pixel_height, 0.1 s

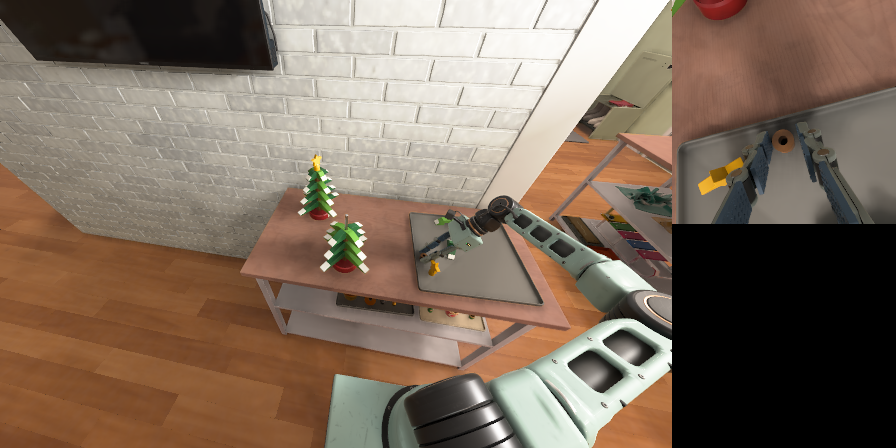R 329 656 497, -54 84 8, 15 0 99, 33. Base. Camera 686, 0 71 71, 100 0 0

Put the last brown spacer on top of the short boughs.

R425253031500500500467 B500500500
